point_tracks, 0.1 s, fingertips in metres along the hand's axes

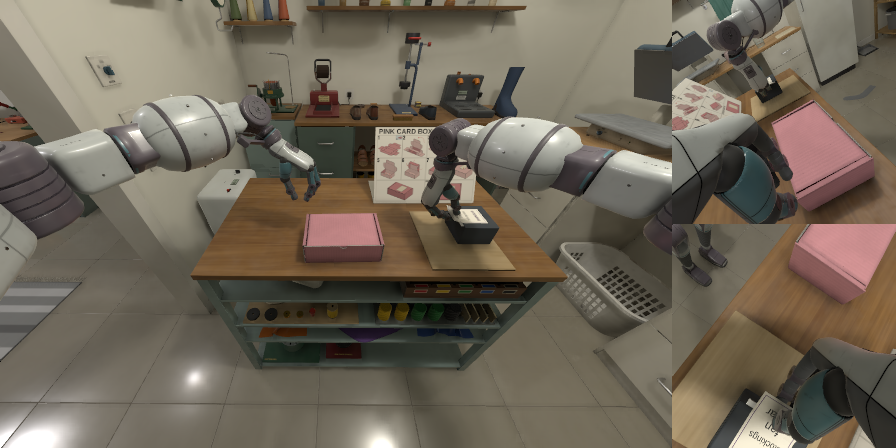R 383 -36 741, 71 55 45, -71 54 45, 1, tips 22 46 154, 30 68 155, 6 66 155. L -112 -93 711, -1 82 58, -100 1 -2, 18, tips 22 -39 153, 30 -77 155, 6 -77 154. Base. Head 0 40. Camera 1364, 0 -77 -64
0: (432.2, 189.9, 0.687)
1: (453.7, 210.3, 0.736)
2: (447.7, 213.8, 0.746)
3 thumb: (0.022, 0.046, 0.154)
4 index: (0.030, 0.068, 0.155)
5 middle: (0.006, 0.066, 0.155)
10: (296.3, 156.2, 0.642)
11: (293.7, 193.7, 0.710)
12: (305.7, 193.6, 0.711)
13 thumb: (0.022, -0.039, 0.153)
14 index: (0.030, -0.077, 0.155)
15 middle: (0.006, -0.077, 0.154)
base: (0.000, 0.000, 0.000)
head: (0.000, 0.699)

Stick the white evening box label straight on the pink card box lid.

0: (432.3, 190.0, 0.687)
1: (453.6, 210.5, 0.737)
2: (447.9, 213.9, 0.746)
3 thumb: (0.022, 0.051, 0.152)
4 index: (0.030, 0.066, 0.155)
5 middle: (0.006, 0.063, 0.154)
10: (296.4, 156.2, 0.642)
11: (293.7, 193.7, 0.710)
12: (305.9, 193.6, 0.711)
13 thumb: (0.022, -0.038, 0.153)
15 middle: (0.006, -0.078, 0.154)
